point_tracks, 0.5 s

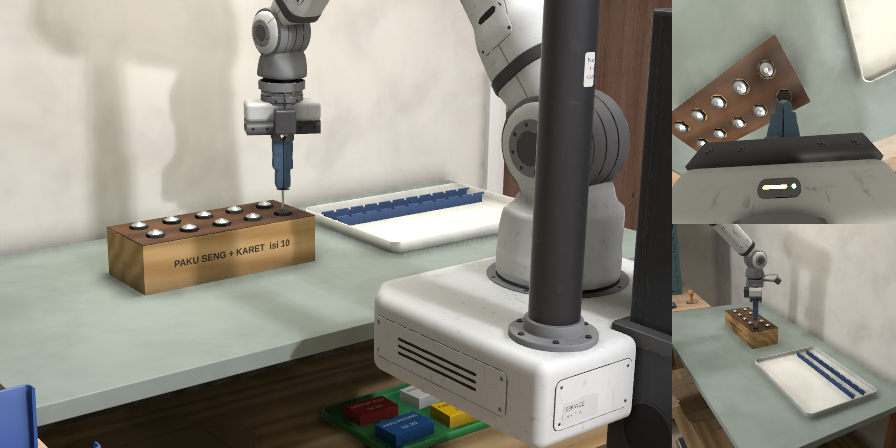R -81 -69 1707, 0 96 27, 99 -4 16, 0. Base. Camera 506, 0 -97 -26
0: (280.9, 99.8, 1.675)
1: (275.1, 178.1, 1.706)
2: (288.1, 177.7, 1.709)
base: (0.000, 0.000, 0.000)

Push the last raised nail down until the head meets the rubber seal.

0: (280.7, 117.6, 1.683)
1: (273.8, 195.6, 1.712)
2: (290.1, 194.9, 1.715)
